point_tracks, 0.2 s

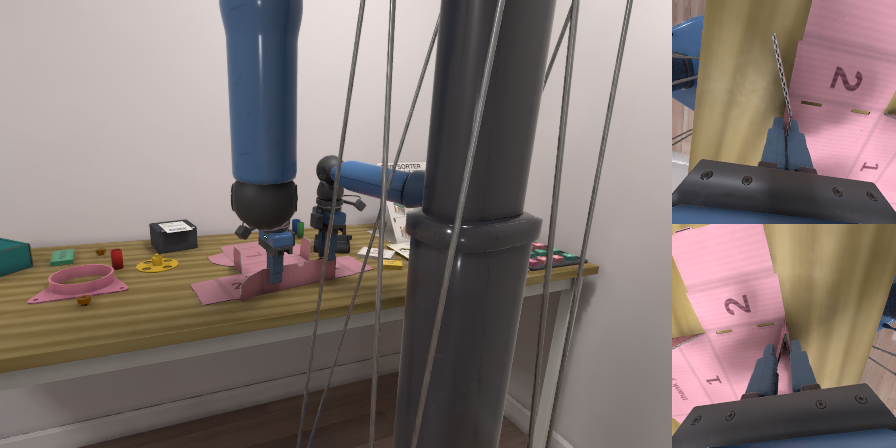R -25 80 1036, -6 96 28, 53 27 -80, 20. L -151 130 961, -5 96 28, -53 -27 80, 7. Base. Camera 1194, 3 -97 -25
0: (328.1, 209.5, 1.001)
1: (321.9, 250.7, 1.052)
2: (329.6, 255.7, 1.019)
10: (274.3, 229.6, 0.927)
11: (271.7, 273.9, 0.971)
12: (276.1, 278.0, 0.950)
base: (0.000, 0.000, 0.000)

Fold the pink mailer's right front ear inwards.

0: (327.7, 203.9, 0.997)
1: (321.6, 245.7, 1.047)
2: (329.4, 250.5, 1.015)
10: (274.0, 231.7, 0.928)
11: (272.1, 276.5, 0.969)
12: (275.4, 279.6, 0.953)
